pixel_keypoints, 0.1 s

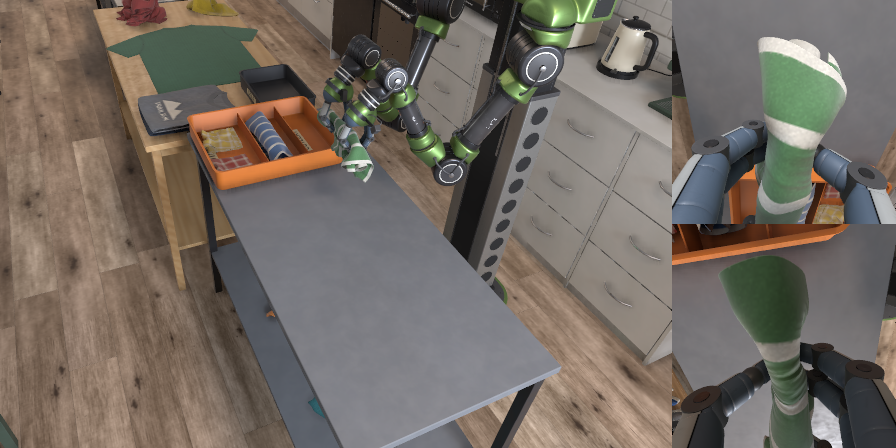R -1 -289 1634, -7 82 57, 91 -18 37, 5, tips 0 -12 143, 12 13 145, -12 8 144. L 51 -215 1553, -15 71 69, -89 21 -41, 4, tips 0 11 143, 12 -6 144, -12 -14 145. Base. Camera 1083, 5 -75 -65

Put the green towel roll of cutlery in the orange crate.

R502298500497355501501354499t500521489i500482492m500488495 L524332500515386501519385499t500480489i500511494m500518493 B500491500
